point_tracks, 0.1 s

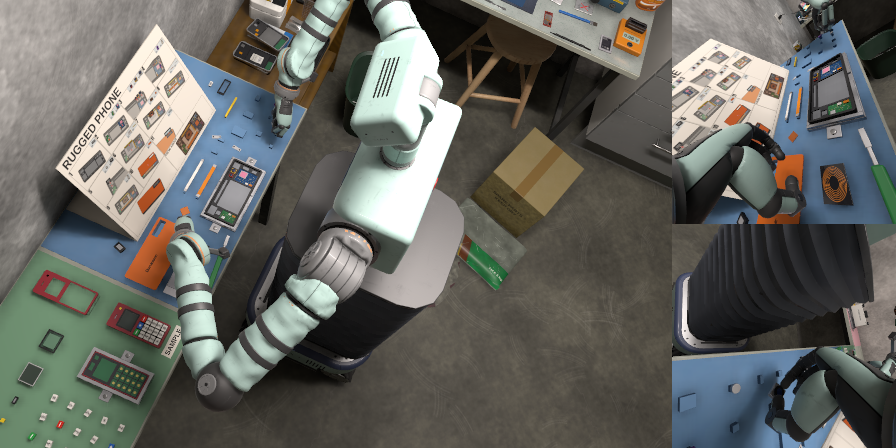R -167 -263 1664, -51 21 84, 10 98 -19, 5, tips 15 26 90, 15 50 92, 6 36 58. L -353 36 1484, -17 36 92, 30 90 -30, 14, tips 14 -21 91, 14 -58 92, 5 -36 62. Base. Camera 2297, 17 -36 -92
0: (292.6, 108.1, 1.564)
1: (272.1, 120.2, 1.666)
2: (272.8, 129.1, 1.661)
3: (0.015, 0.026, 0.090)
4: (0.015, 0.050, 0.092)
5: (0.006, 0.036, 0.058)
10: (184.3, 219.3, 1.374)
11: (188.6, 244.4, 1.479)
12: (185.4, 231.5, 1.490)
13: (0.014, -0.021, 0.091)
14: (0.014, -0.058, 0.092)
15: (0.005, -0.036, 0.062)
base: (0.000, 0.000, 0.000)

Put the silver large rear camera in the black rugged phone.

0: (276.7, 119.0, 1.539)
1: (258.5, 134.2, 1.643)
2: (261.2, 141.2, 1.641)
3: (0.015, 0.029, 0.089)
4: (0.016, 0.047, 0.091)
10: (184.3, 219.5, 1.374)
11: (188.6, 244.5, 1.479)
12: (185.4, 231.6, 1.489)
base: (0.000, 0.000, 0.001)
